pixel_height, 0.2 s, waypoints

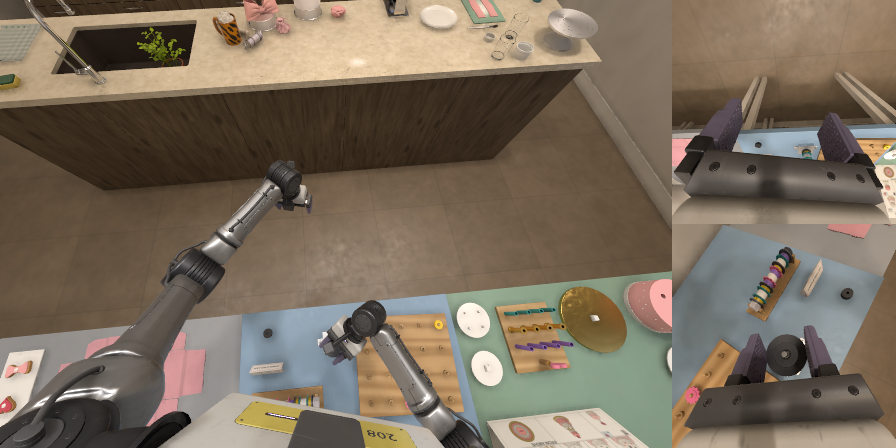R -12 772 -95, -58 64 -51, -67 0 75, 47. L -142 729 353, 0 100 0, 99 0 -15, 94. Base. Camera 1002, 0 93 36, 100 0 0

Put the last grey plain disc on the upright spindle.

R331349230497500504515 L294204273
